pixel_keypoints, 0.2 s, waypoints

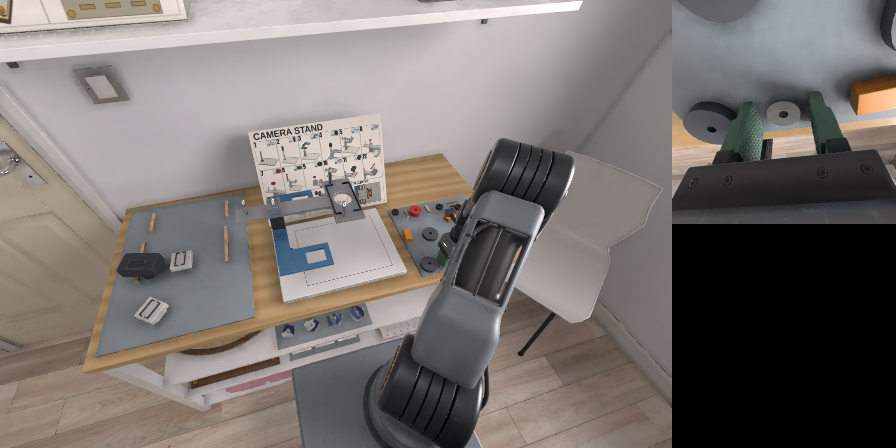R 344 103 853, 0 65 76, 96 -20 17, 48. Base. Head -15 50. Camera 738, 0 -64 -77

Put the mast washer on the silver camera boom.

R627512499609551504617548495 B500500500 E505500
